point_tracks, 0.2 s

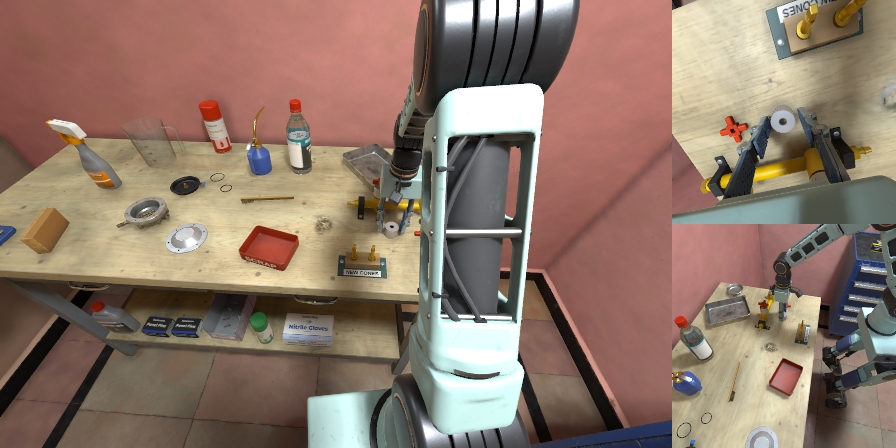R 155 3 758, 0 68 73, -100 -6 5, 50. Camera 591, 0 -68 -73
0: (397.9, 190.9, 0.671)
1: (403.3, 224.8, 0.756)
2: (378.1, 223.4, 0.760)

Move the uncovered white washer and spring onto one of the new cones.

0: (400.4, 181.8, 0.652)
1: (405.7, 217.6, 0.737)
2: (379.8, 216.1, 0.741)
